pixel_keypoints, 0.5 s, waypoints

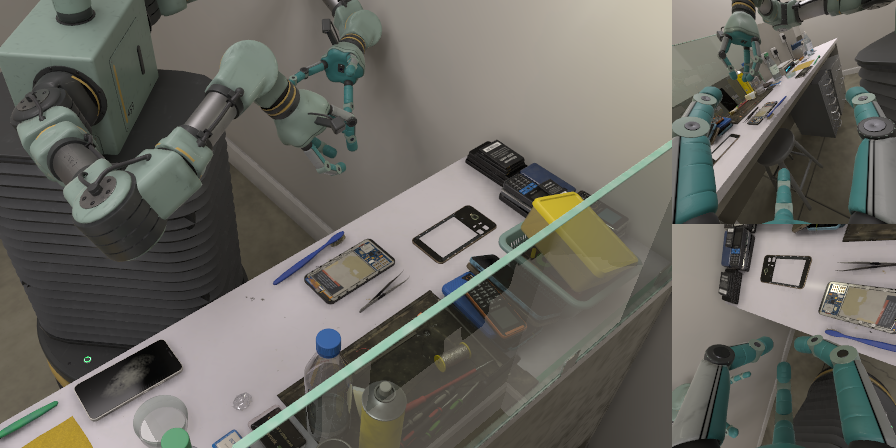R 6 -117 1154, 55 43 71, -75 62 21, 29, tips 0 -23 147, 19 11 147, -20 11 147. L -16 -256 1374, -30 72 -63, -95 -27 14, 142, tips 0 82 147, 71 -41 147, -71 -41 147. Camera 905, 1 -71 -70

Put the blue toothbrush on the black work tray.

R430420542480490518453513513t500500500i500500500m500500500 L508256500
